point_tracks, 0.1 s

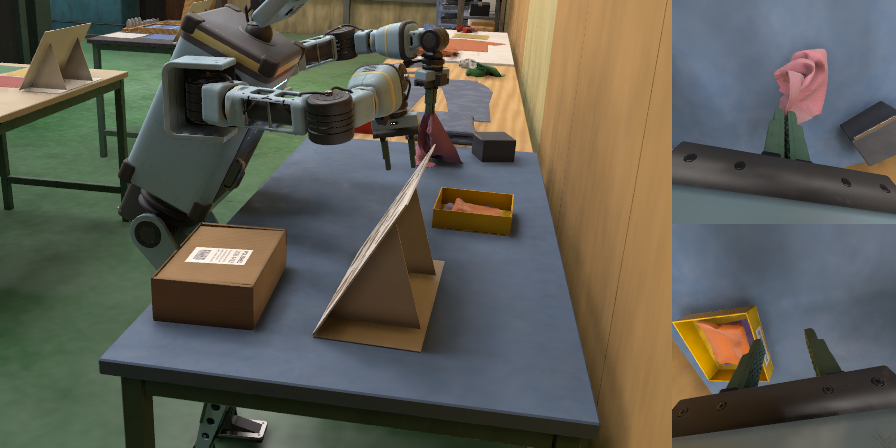R 158 -148 1917, 14 94 31, -97 8 22, 50. L 288 -353 2404, -3 94 34, 71 -22 66, 2. Base. Camera 662, 3 -94 -34
0: (393.6, 114.5, 1.880)
1: (413.9, 161.3, 1.910)
2: (385.4, 164.1, 1.925)
10: (431.6, 68.6, 2.363)
11: (431.3, 107.5, 2.412)
12: (426.6, 108.4, 2.397)
base: (0.000, 0.000, 0.000)

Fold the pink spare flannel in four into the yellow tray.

0: (393.6, 114.6, 1.880)
1: (413.8, 161.4, 1.909)
2: (385.4, 164.2, 1.925)
10: (430.3, 60.8, 2.349)
11: (430.9, 100.1, 2.397)
12: (425.2, 101.1, 2.381)
